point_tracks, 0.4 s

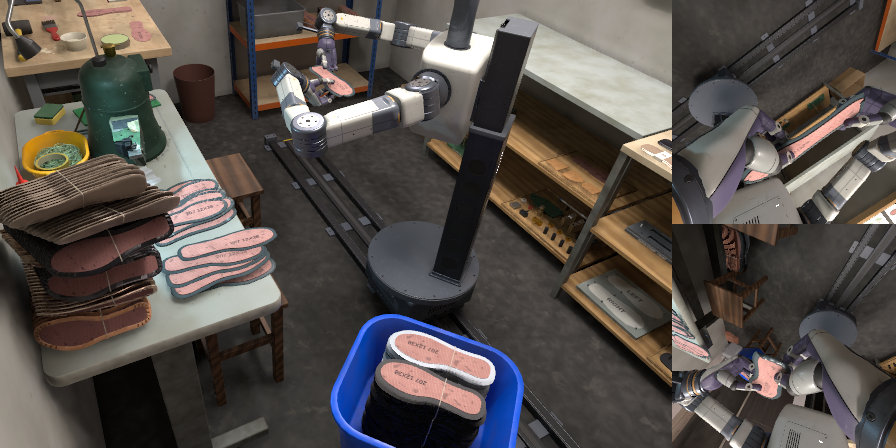R -42 -559 1854, 12 65 -75, -11 76 64, 0, tips 15 39 124, 20 53 126, 4 53 125, -13 47 122, -28 49 109. L -18 -476 1769, 80 -41 44, 8 -65 -75, 1, tips 14 -35 124, 21 -51 125, 4 -51 123, -13 -48 122, -28 -49 110. Base. Camera 1706, 6 -76 -65
0: (320.1, 54.4, 1.944)
1: (323.6, 65.4, 1.847)
2: (323.1, 70.6, 1.860)
3: (0.015, 0.039, 0.124)
4: (0.020, 0.053, 0.126)
5: (0.004, 0.053, 0.125)
6: (-0.013, 0.047, 0.122)
7: (-0.028, 0.049, 0.109)
10: (300.8, 95.3, 1.716)
11: (329.9, 82.1, 1.761)
12: (329.5, 87.4, 1.777)
13: (0.014, -0.035, 0.124)
14: (0.021, -0.051, 0.125)
15: (0.004, -0.051, 0.123)
16: (-0.013, -0.048, 0.122)
17: (-0.028, -0.049, 0.110)
base: (0.000, 0.000, 0.000)

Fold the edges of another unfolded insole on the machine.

3: (0.016, 0.051, 0.120)
4: (0.020, 0.045, 0.123)
5: (0.004, 0.050, 0.124)
10: (300.7, 95.3, 1.716)
11: (330.2, 77.7, 1.748)
12: (329.1, 91.5, 1.789)
13: (0.014, -0.018, 0.124)
14: (0.021, -0.072, 0.125)
15: (0.004, -0.070, 0.124)
16: (-0.014, -0.072, 0.122)
17: (-0.028, -0.074, 0.110)
